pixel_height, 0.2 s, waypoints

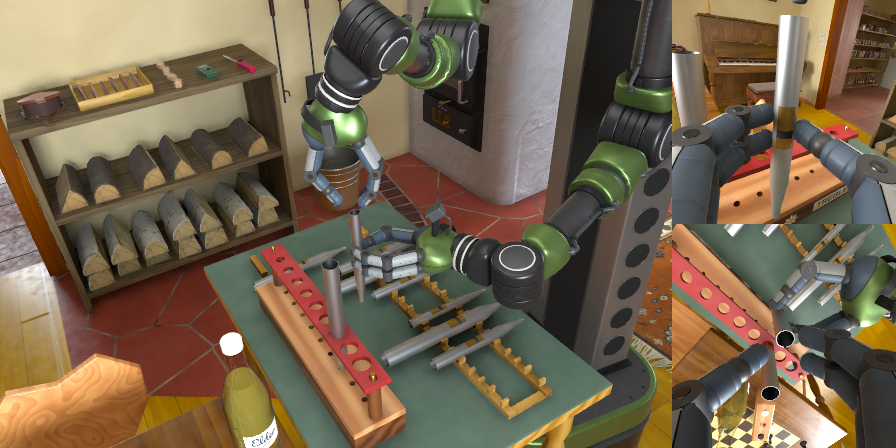R -17 444 730, 12 99 -2, 98 -12 -17, 23, tips 0 -21 145, 12 20 146, -12 20 147. L -6 548 729, -100 0 5, 5 0 100, 12, tips 0 15 145, 12 -14 146, -12 -14 146. Base. Camera 767, -5 56 83, 100 8 0

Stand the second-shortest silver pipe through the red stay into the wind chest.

R350201310500501500501t500500500i500500500m500501500 L361250218499500499488t500484493i500512496m500514494 B500500500
